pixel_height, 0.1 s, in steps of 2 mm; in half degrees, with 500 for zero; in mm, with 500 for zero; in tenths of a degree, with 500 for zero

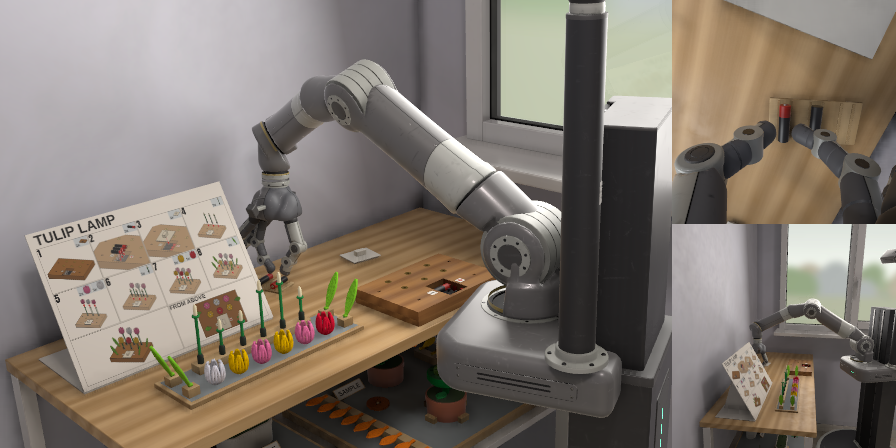R -171 753 1905, -5 99 -11, -85 2 53, 16, tips 0 -21 176, 30 125 157, 0 19 178, -30 125 157. Base. Camera 1608, -2 33 94, 100 6 0

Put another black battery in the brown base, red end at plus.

R277267423499499498501t500499500i500499501m500499500r500500500 B500500500
